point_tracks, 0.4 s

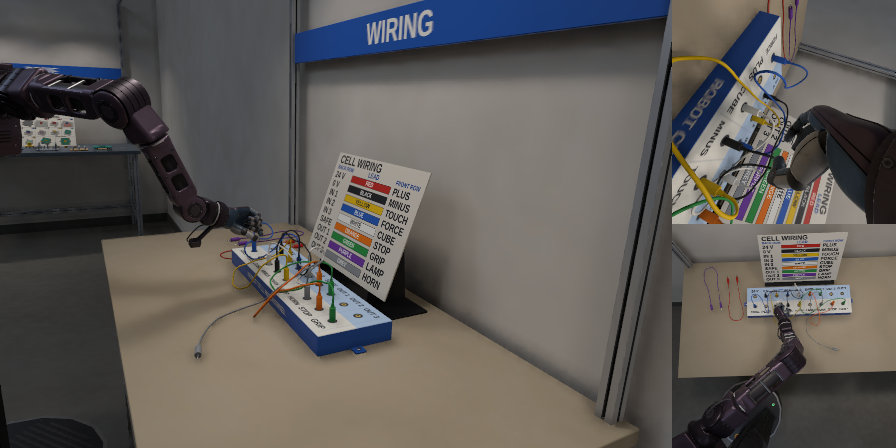R -186 33 1239, 87 49 8, 5 -24 97, 13, tips 14 21 90, 14 58 91, 6 36 63, -8 34 55, -18 33 50. Base. Camera 481, 3 -97 -25
0: (219.7, 212.9, 1.230)
1: (260.3, 237.9, 1.223)
2: (262.9, 234.4, 1.255)
3: (0.014, 0.021, 0.090)
4: (0.014, 0.058, 0.091)
5: (0.006, 0.036, 0.063)
6: (-0.008, 0.034, 0.055)
7: (-0.018, 0.033, 0.050)
base: (0.000, 0.000, 0.000)

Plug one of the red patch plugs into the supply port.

0: (221.0, 211.0, 1.238)
1: (261.7, 235.5, 1.234)
2: (264.2, 231.6, 1.265)
3: (0.015, 0.021, 0.091)
5: (0.006, 0.037, 0.062)
7: (-0.017, 0.033, 0.050)
